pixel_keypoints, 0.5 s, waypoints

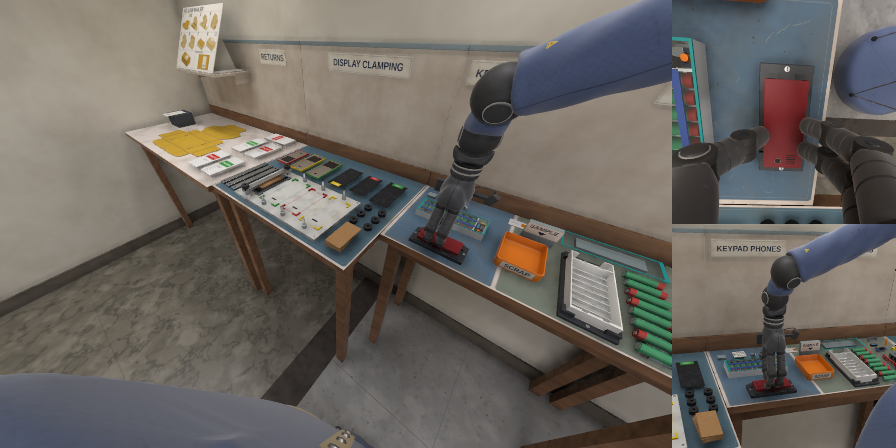R 287 25 623, -2 77 64, -64 48 -60, 34, tips 0 -29 176, 15 27 177, -15 27 177. Camera 471, 0 -76 -65

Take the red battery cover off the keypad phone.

R616458501604507494599519507t500511498i500491499m500493499
